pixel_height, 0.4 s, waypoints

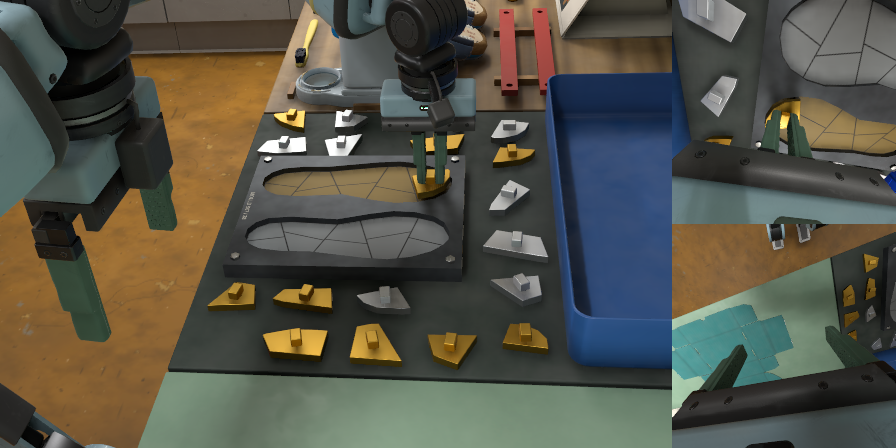R -180 396 500, 0 100 0, 23 0 97, 110. L 65 650 969, 0 100 0, -99 0 14, 11. Base. Camera 695, -5 60 80, 100 9 0

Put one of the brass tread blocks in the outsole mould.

R127264299 L432176038500500500489 B500500500
